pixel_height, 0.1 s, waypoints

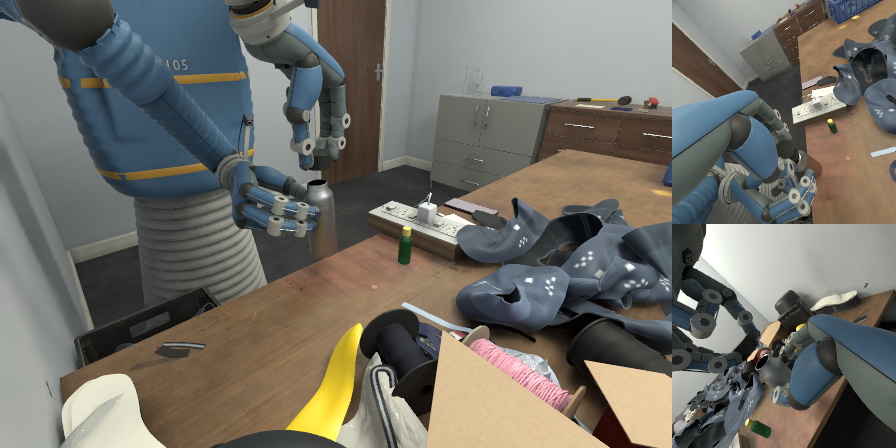R -50 286 633, 94 26 -23, -24 0 -97, 49, tips 26 32 198, 42 108 199, 10 107 199, -19 69 90. L -36 166 634, 0 100 0, -49 0 -87, 40, tips 26 -39 198, 41 -105 200, 11 -105 200, -18 -69 90. Camera 429, 0 45 89, 100 1 0

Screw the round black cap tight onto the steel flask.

R310210144501500505485t503533493i498484496m499485495r500500500 L316161242500500500485t502476494i498512497m499511496r500500500
